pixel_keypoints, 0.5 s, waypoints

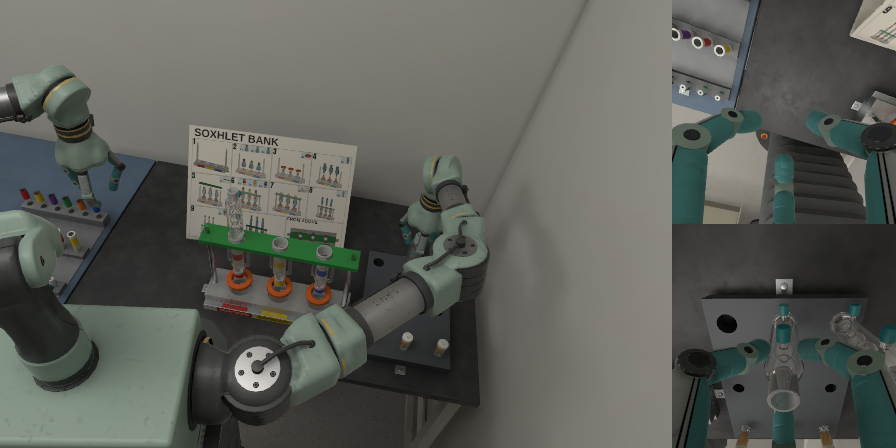R 201 53 1178, -11 66 74, 77 53 -36, 27, tips 0 -22 146, 19 11 146, -19 11 147. L -498 -69 992, -10 66 74, 75 -44 49, 44, tips 0 30 147, 26 -15 147, -26 -15 147. Base. Camera 1008, 10 -67 -74

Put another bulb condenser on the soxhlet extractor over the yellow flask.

R594444439575494442587505445t500505498i492496497m508496497 L246383500279440502246460498t500500500i500500500m500500500 B500500500
